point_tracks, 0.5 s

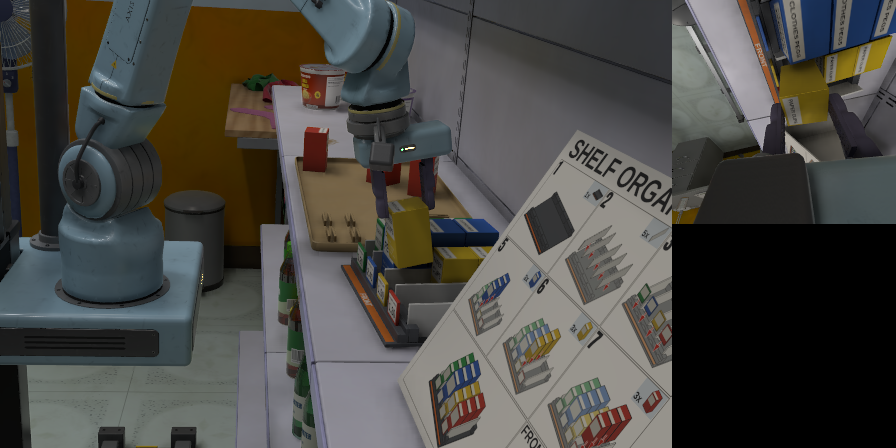R 59 -21 967, 12 93 34, 97 -18 14, 43. Base. Camera 413, 6 -95 -31
0: (375.2, 102.5, 0.926)
1: (359.8, 209.7, 0.963)
2: (412.5, 200.0, 0.972)
base: (0.000, 0.000, 0.000)

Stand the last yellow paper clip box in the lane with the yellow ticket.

0: (380.2, 147.9, 0.944)
1: (365.3, 251.4, 0.980)
2: (416.3, 241.7, 0.989)
